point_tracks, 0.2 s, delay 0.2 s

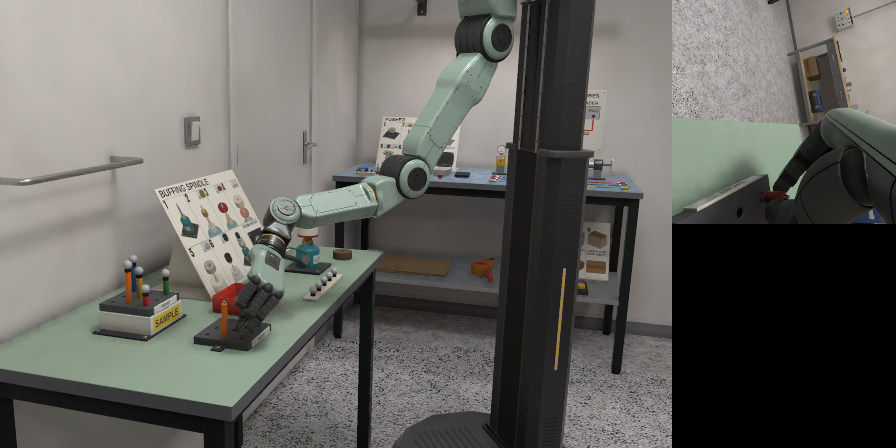R -184 205 1347, -53 85 -7, 32 13 -94, 0, tips 20 42 149, 22 68 151, 8 53 79, -13 51 69. Base. Camera 523, 2 -98 -21
0: (274.7, 274.2, 1.355)
1: (241.9, 324.0, 1.356)
2: (243.8, 326.7, 1.337)
3: (0.020, 0.042, 0.149)
4: (0.022, 0.068, 0.151)
5: (0.008, 0.053, 0.079)
6: (-0.013, 0.051, 0.069)
base: (0.000, 0.000, 0.000)

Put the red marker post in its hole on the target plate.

0: (274.9, 275.6, 1.356)
1: (242.1, 325.4, 1.357)
2: (244.1, 328.1, 1.338)
3: (0.021, 0.048, 0.147)
4: (0.023, 0.062, 0.148)
5: (0.008, 0.052, 0.079)
